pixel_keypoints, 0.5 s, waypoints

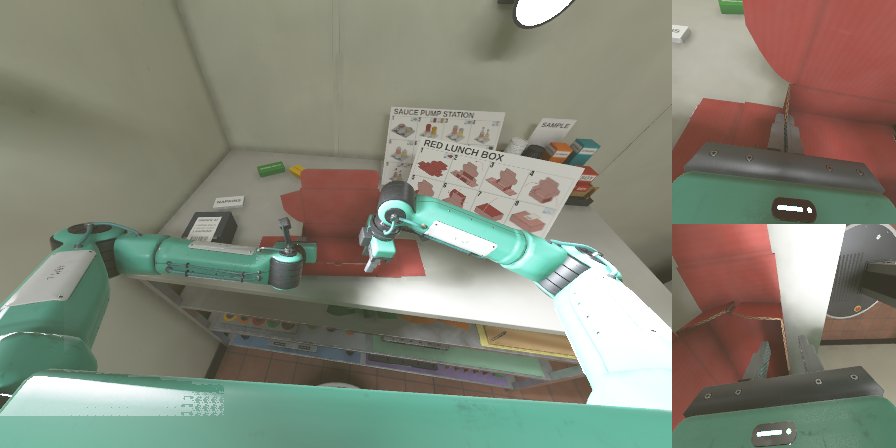R 87 97 603, -17 67 73, 3 74 -67, 42. L -106 52 702, 3 -23 97, 100 3 -2, 2. Base. Head 3 47. Camera 598, 0 -68 -74

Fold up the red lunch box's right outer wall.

R569494511549528503564552517 L459548514468526511464526511 B500500500
